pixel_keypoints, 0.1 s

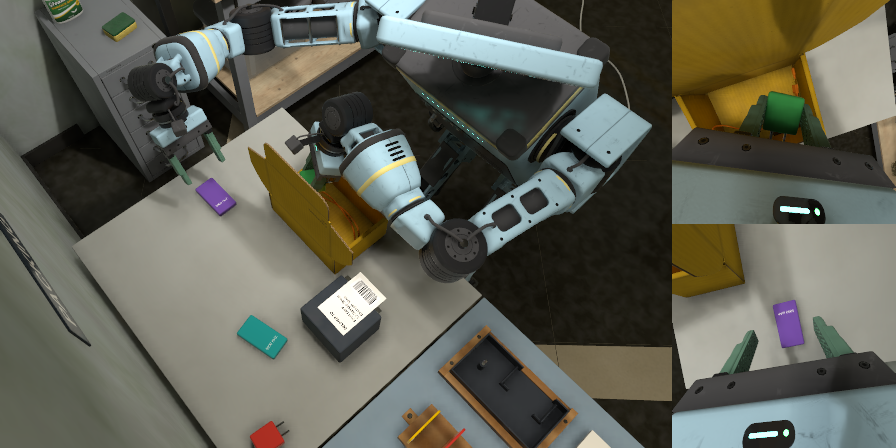R -288 -123 1215, 34 74 58, -74 59 -32, 78. L -53 -93 1175, -36 51 79, -19 -86 47, 45. Base. Camera 1116, 0 -47 -88

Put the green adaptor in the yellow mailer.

R340345500 L494382510471421505478452510 B500500500
